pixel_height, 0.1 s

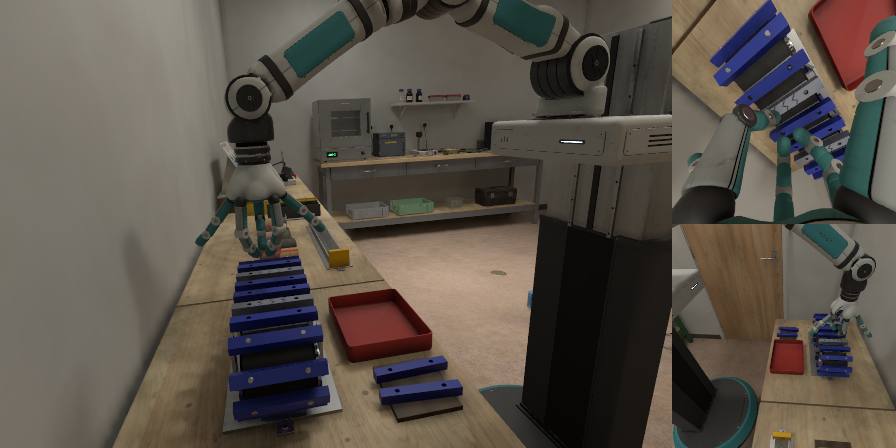R -142 205 632, 0 100 0, 20 0 -98, 24, tips 0 -20 147, 113 -37 129, 11 16 147, -12 16 146, -110 -36 132. Base. Camera 407, -1 26 97, 100 4 0

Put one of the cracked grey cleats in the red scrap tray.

R261247199500500500501t500500500i500500500m500500500r500500500l497499497 B500500500
